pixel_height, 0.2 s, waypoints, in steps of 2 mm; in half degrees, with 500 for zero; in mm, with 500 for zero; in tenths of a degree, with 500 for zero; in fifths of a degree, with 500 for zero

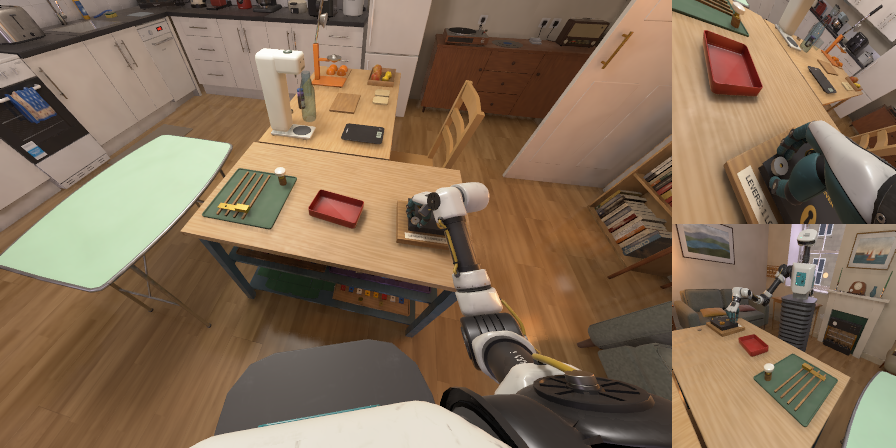R 273 585 484, 0 100 0, -36 0 93, 33, tips 15 23 124, 24 71 126, 7 70 125, -10 41 63, -22 39 59. Base. Head -8 49. Camera 1425, 0 78 62, 100 0 0

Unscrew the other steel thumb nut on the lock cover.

R415218420500560500501t500500500i500500500m500500500r500500502l500500500 B500500500
